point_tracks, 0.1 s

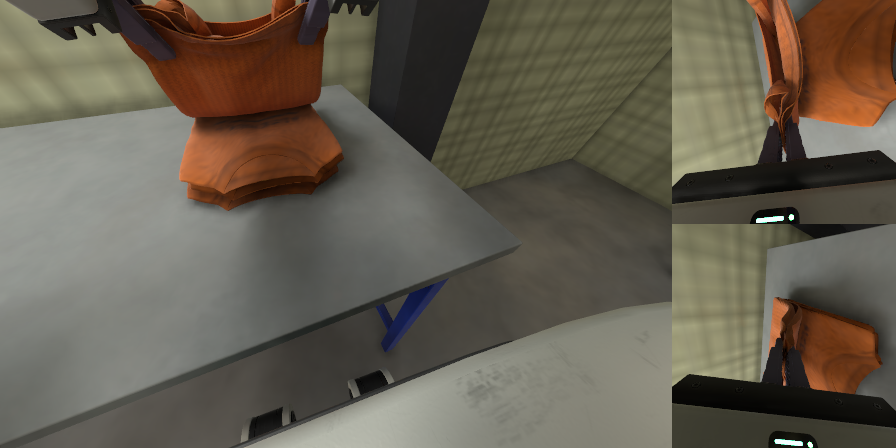R -44 -287 331, -38 -7 92, 21 96 17, 6. L -235 -240 297, -12 -15 98, 22 96 17, 6. Base. Head -17 49. Camera 1075, 0 -66 -75
0: (336.7, -60.5, 0.220)
1: (303.1, 18.4, 0.328)
2: (307.2, 38.0, 0.333)
10: (60.3, -54.3, 0.180)
11: (161.7, 53.2, 0.300)
12: (154.7, 31.4, 0.295)
base: (0.000, 0.000, 0.000)
head: (-0.300, 0.850)

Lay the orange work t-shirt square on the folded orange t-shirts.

0: (340.4, -38.8, 0.224)
1: (305.6, 30.7, 0.331)
2: (309.4, 49.3, 0.336)
10: (70.2, -28.0, 0.183)
11: (165.7, 65.5, 0.303)
12: (159.0, 45.0, 0.298)
head: (-0.299, 0.850)
